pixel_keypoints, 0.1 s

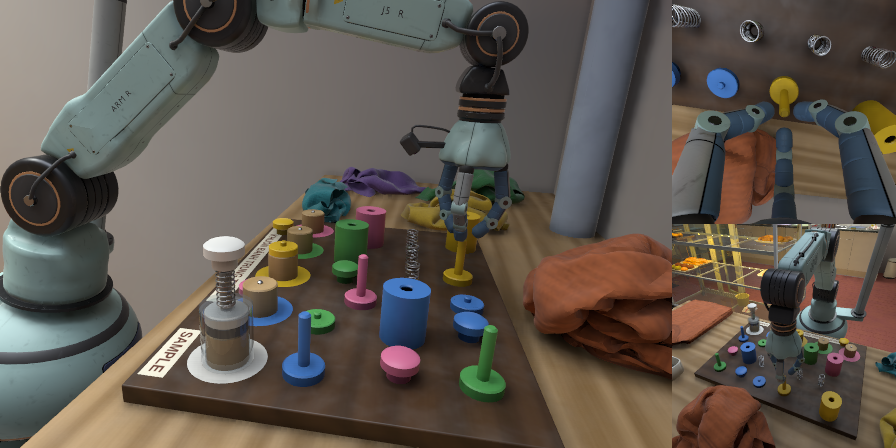R 183 5 639, -5 95 31, 48 -25 84, 23, tips 0 -20 147, 17 10 147, -17 10 147. Base. Camera 297, 4 -95 -31

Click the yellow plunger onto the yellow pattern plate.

R638393507621524504629511509t500500500i500500500m500500499 B500500500
